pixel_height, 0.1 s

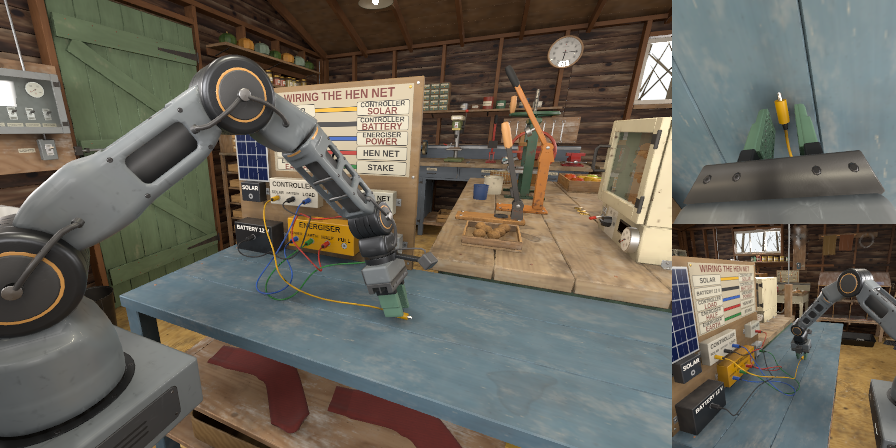R 122 350 591, 28 94 -16, -49 0 -87, 27. Base. Camera 375, 0 28 96, 100 1 0

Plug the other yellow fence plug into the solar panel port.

R395308019500500500500 B500500500
